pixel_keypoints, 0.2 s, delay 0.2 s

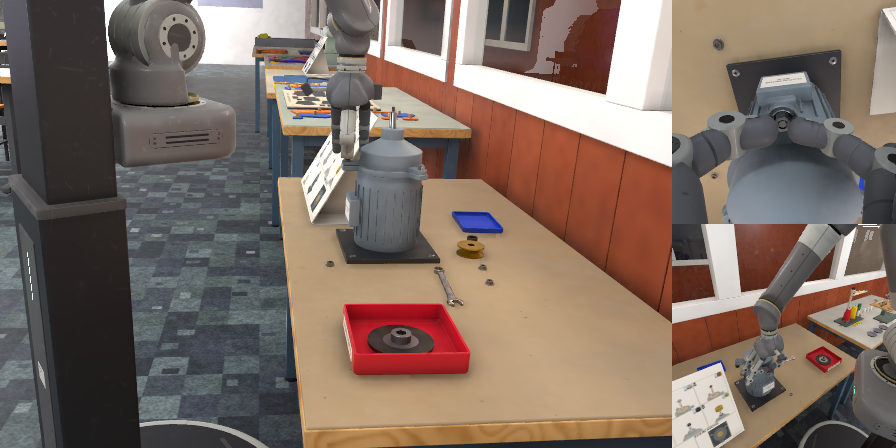R 26 -145 1368, -3 95 31, 7 -31 95, 7, tips 0 -17 158, 30 100 174, 0 13 161, -30 102 173. Base. Camera 488, 4 -95 -31

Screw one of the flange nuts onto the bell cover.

R513312500514399503508396496t500504498i500514491m500494497r500512492 B500500500
